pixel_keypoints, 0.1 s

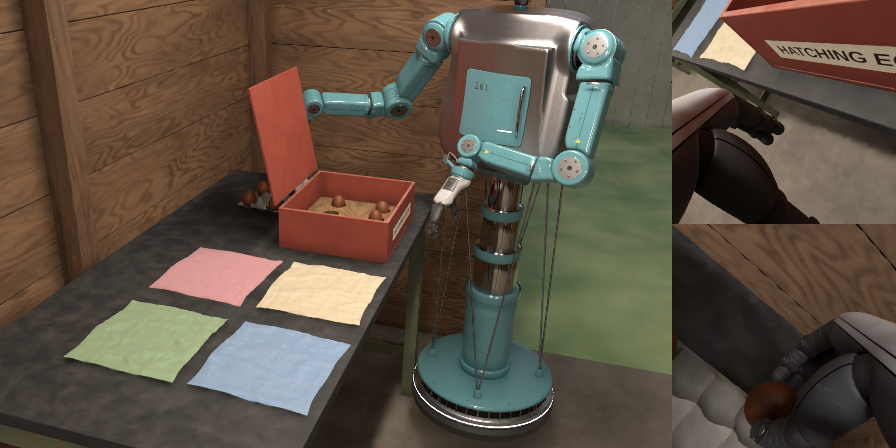R -181 -224 2314, -2 92 40, -91 -18 37, 37, tips 15 20 124, 21 72 125, 4 73 125. L 305 1 1930, 6 89 46, 67 -38 64, 96, tips 15 12 123, 21 -106 124, 4 -106 125. Base. Camera 1618, 1 -92 -39

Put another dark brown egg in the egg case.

R454338504460390506449389502t501510498i500492499m500495499 L607441500 B500500500
